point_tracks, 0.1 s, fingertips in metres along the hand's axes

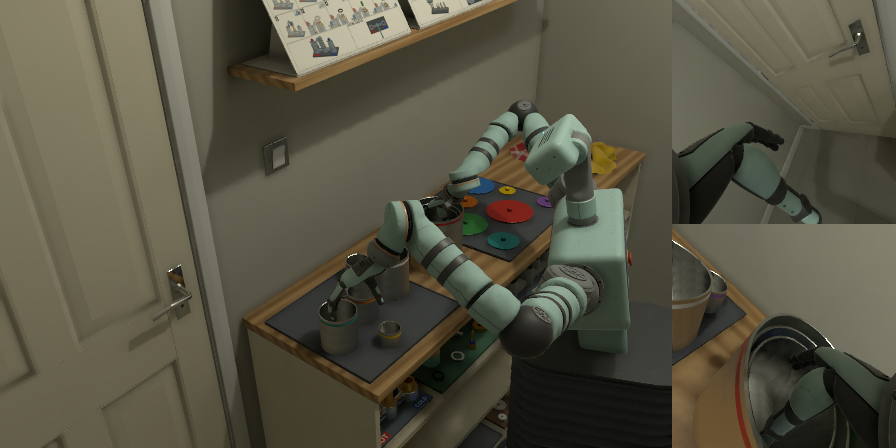R 303 9 2011, 10 89 45, -64 -29 71, 81, tips 5 -6 103, 18 100 99, 2 101 104. L 41 161 1317, 6 86 50, 95 -21 24, 81, tips 13 10 103, 18 -89 104, 3 -90 105. Base. Camera 1168, -6 -86 -50
0: (435.0, 189.4, 1.957)
1: (449.4, 231.0, 1.975)
2: (424.1, 221.2, 2.047)
3 thumb: (0.005, -0.006, 0.103)
4 index: (0.018, 0.100, 0.099)
5 middle: (0.002, 0.101, 0.104)
10: (352.8, 254.1, 1.256)
11: (379.9, 299.6, 1.329)
12: (331.4, 311.9, 1.305)
13 thumb: (0.013, 0.010, 0.103)
14 index: (0.018, -0.089, 0.104)
15 middle: (0.003, -0.090, 0.105)
base: (0.000, 0.000, 0.000)

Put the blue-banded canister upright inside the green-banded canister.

0: (435.0, 191.0, 1.960)
1: (449.3, 232.6, 1.978)
2: (424.0, 222.7, 2.050)
3 thumb: (0.006, -0.029, 0.091)
4 index: (0.021, 0.108, 0.094)
5 middle: (0.000, 0.116, 0.095)
10: (352.9, 254.3, 1.256)
11: (380.0, 299.7, 1.329)
12: (331.5, 312.0, 1.305)
